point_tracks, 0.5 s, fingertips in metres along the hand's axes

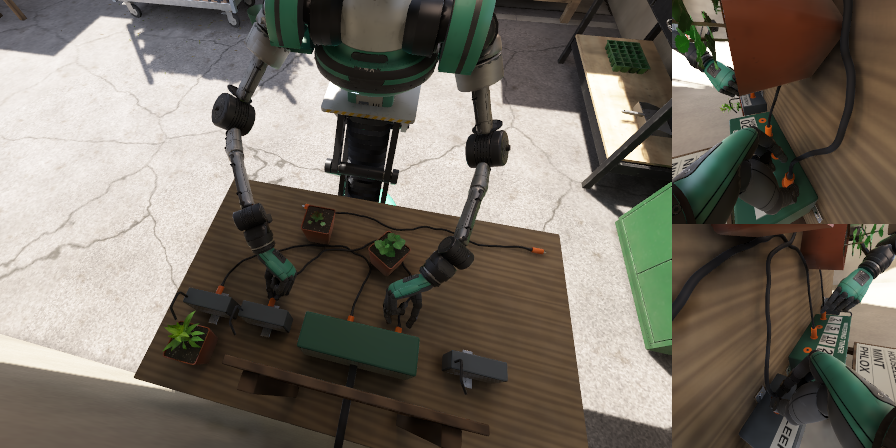R -160 188 807, -28 92 27, 96 29 2, 0, tips 19 36 125, 17 52 126, 6 44 68, -10 40 60, -21 39 54. L 158 242 768, -9 98 15, 97 13 -23, 20, tips 15 -22 124, 15 -71 126, 6 -43 74, -10 -40 66, -21 -40 59. Base. Camera 837, -3 -50 -86
0: (285.1, 253.9, 0.775)
1: (270.5, 293.6, 0.807)
2: (277.8, 295.8, 0.807)
3 thumb: (0.019, 0.036, 0.125)
4 index: (0.017, 0.052, 0.126)
5 middle: (0.006, 0.044, 0.068)
6 ring: (-0.010, 0.040, 0.060)
7 little: (-0.021, 0.039, 0.054)
10: (404.2, 273.8, 0.749)
11: (406.2, 321.4, 0.763)
12: (390.0, 318.2, 0.772)
13 thumb: (0.015, -0.022, 0.124)
14 index: (0.015, -0.071, 0.126)
15 middle: (0.006, -0.043, 0.074)
16 ring: (-0.010, -0.040, 0.066)
17 little: (-0.021, -0.040, 0.059)
base: (0.000, 0.000, 0.000)

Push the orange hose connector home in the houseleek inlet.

0: (284.8, 255.1, 0.776)
1: (269.9, 294.9, 0.807)
2: (277.1, 297.1, 0.807)
3 thumb: (0.016, 0.047, 0.122)
4 index: (0.018, 0.043, 0.122)
6 ring: (-0.010, 0.041, 0.061)
7 little: (-0.021, 0.040, 0.054)
10: (403.5, 275.3, 0.749)
11: (405.4, 322.8, 0.764)
12: (389.4, 319.6, 0.773)
14 index: (0.015, -0.071, 0.125)
17 little: (-0.022, -0.040, 0.058)
